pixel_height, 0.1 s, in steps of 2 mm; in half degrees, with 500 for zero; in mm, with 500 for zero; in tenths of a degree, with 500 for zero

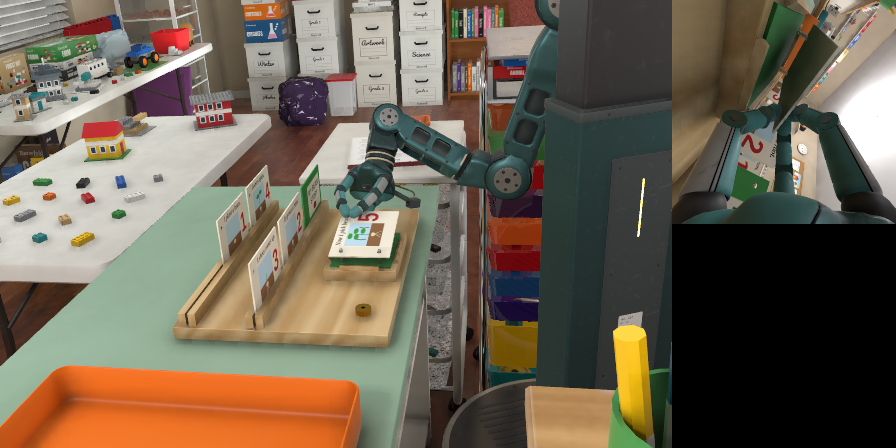R -10 488 1195, -38 18 -91, -8 -98 -16, 0, tips 0 -11 152, 6 3 151, -6 4 152. Base. Camera 1340, -3 39 92, 100 8 0

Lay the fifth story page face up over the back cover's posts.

R351212426502500500499t500501500i499499499m501499499 B500500500
